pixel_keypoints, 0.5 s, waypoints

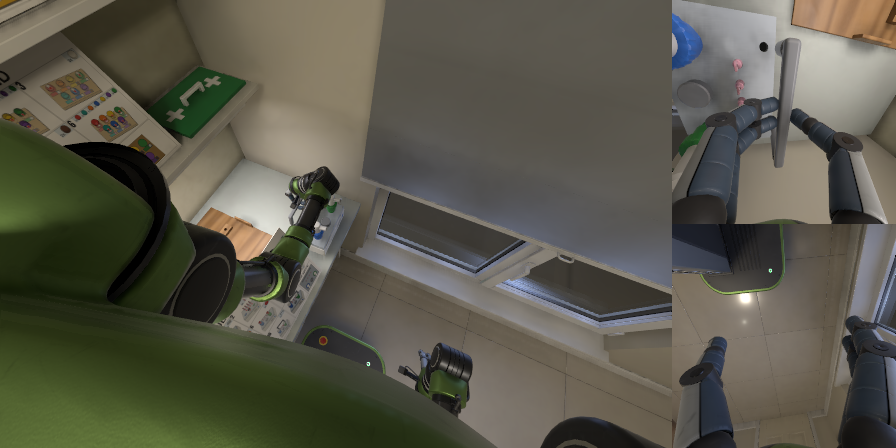R 250 475 792, 5 38 92, 42 -85 33, 126, tips 0 -75 146, 12 74 147, -12 74 147. L -148 -82 1016, -22 37 90, -89 -45 -4, 11, tips 0 14 145, 12 -14 147, -12 -14 146. Base. Head 25 62. Camera 1041, 0 -47 -88

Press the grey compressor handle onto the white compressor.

R591741500572767500587693500i500500500m500500500 L465447506460468506464470506t500495498i500505498m500505499 E500500
